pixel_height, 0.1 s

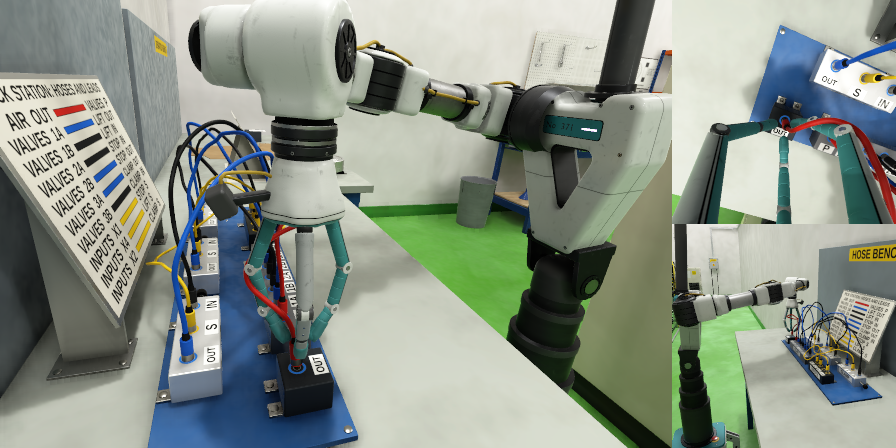R -25 263 341, 0 100 0, -15 0 99, 23, tips 0 -18 200, 15 9 200, -15 9 199. Base. Camera 354, 2 35 94, 100 -6 0

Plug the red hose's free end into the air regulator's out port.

R294335091500499501491t500506500i495497500m504498500 B500500500
